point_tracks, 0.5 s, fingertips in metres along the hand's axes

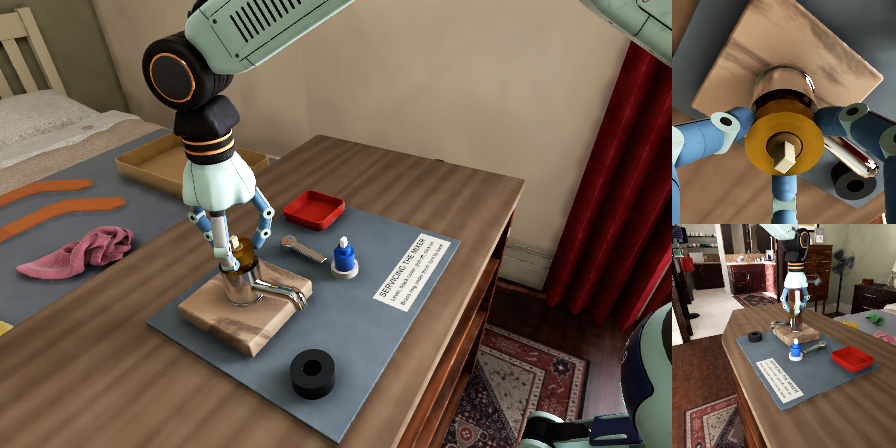R -146 35 582, 4 81 58, 90 22 -38, 45, tips 0 -30 146, 26 16 146, -26 15 146. Base. Camera 487, -4 -81 -58
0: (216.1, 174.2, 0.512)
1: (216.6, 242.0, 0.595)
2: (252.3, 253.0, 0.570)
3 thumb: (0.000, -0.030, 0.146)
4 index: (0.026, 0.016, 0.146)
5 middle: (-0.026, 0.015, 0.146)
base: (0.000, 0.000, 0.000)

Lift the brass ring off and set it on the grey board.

0: (212.3, 158.1, 0.499)
1: (217.3, 230.8, 0.579)
2: (245.4, 239.2, 0.560)
3 thumb: (0.000, -0.009, 0.137)
4 index: (0.001, -0.001, 0.133)
5 middle: (-0.001, 0.002, 0.134)
